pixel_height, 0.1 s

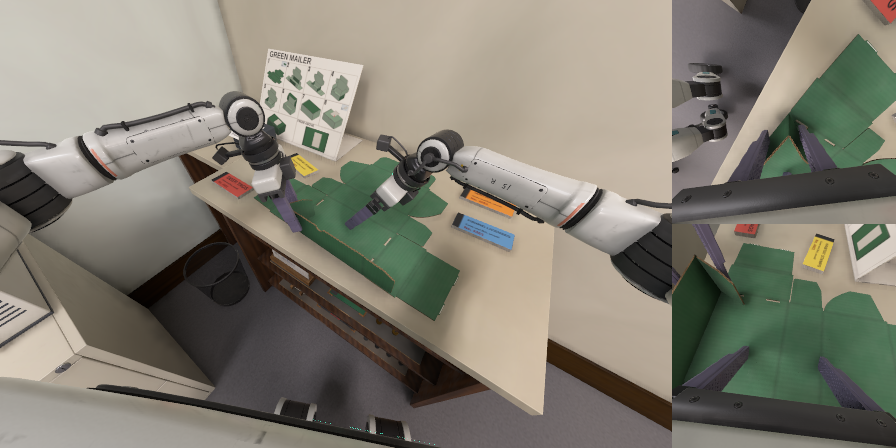R 80 428 443, -40 86 32, 62 0 78, 127. L -100 406 390, 22 97 1, -8 1 100, 54. Base. Camera 448, 0 74 67, 100 0 0

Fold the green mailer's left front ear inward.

R364211013499499499501 L299218042501535494490 B500500500
